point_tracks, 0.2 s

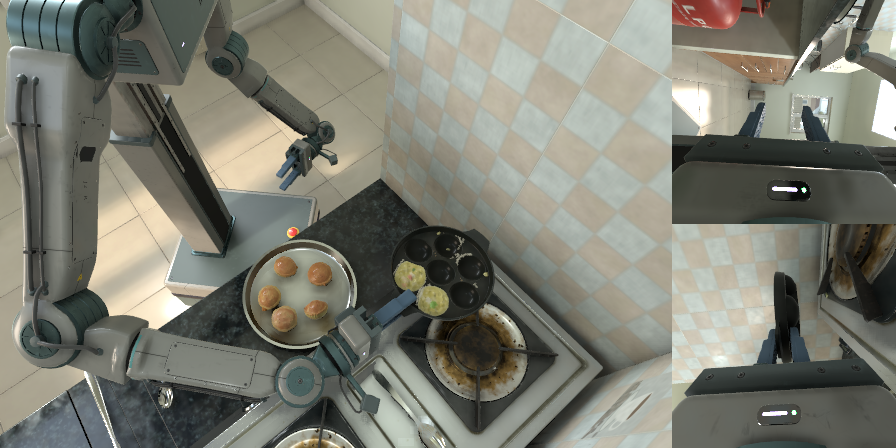R 114 125 704, 80 -53 27, 3 49 87, 18. L -157 -129 1279, -53 74 -42, -3 -51 -86, 52. Camera 1728, -4 -48 -87
0: (346.4, 345.2, 0.672)
1: (406.6, 296.2, 0.688)
2: (404.0, 304.2, 0.721)
10: (304.5, 151.7, 1.329)
11: (280.0, 171.6, 1.248)
12: (283.3, 186.2, 1.310)

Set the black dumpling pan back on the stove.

0: (362.0, 372.0, 0.657)
1: (424.8, 325.2, 0.676)
2: (423.1, 328.6, 0.693)
10: (304.2, 151.6, 1.329)
11: (279.7, 171.4, 1.248)
12: (283.1, 186.0, 1.310)
